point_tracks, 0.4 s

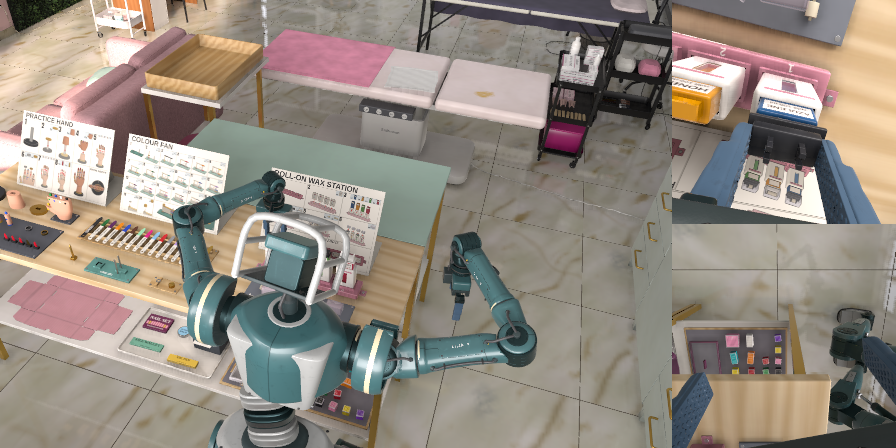R 336 216 1692, -2 78 63, -9 62 -78, 110. L -203 33 2009, -3 78 63, -95 -22 22, 47. Base. Camera 1466, 4 -77 -63
0: (460.4, 268.4, 1.617)
1: (452.6, 283.3, 1.743)
2: (455.3, 316.6, 1.642)
10: (273.2, 204.2, 1.934)
11: (265.1, 230.6, 2.016)
12: (283.6, 235.0, 2.002)
base: (0.000, 0.000, 0.000)

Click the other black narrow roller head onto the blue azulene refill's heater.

10: (273.5, 208.4, 1.943)
11: (266.4, 234.5, 2.025)
12: (282.6, 238.6, 2.012)
